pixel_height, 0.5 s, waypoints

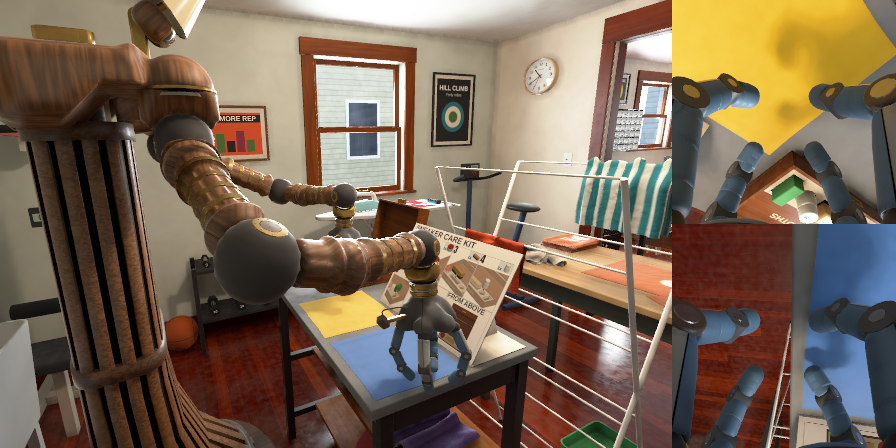R 194 500 678, 7 99 -16, 36 12 92, 69, tips 0 -44 179, 44 0 179, 0 44 179, -45 0 179. L 12 440 1119, -3 100 2, -91 -2 -40, 71, tips 0 45 178, 45 0 179, 0 -45 179, -44 0 179. Base. Camera 539, -1 22 98, 100 3 0

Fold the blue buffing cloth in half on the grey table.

R430375034500500500499t500500500i500500500m500500500r500500500 L358301070507566508499t500500500i500500500m500500500r500500500 B500500500
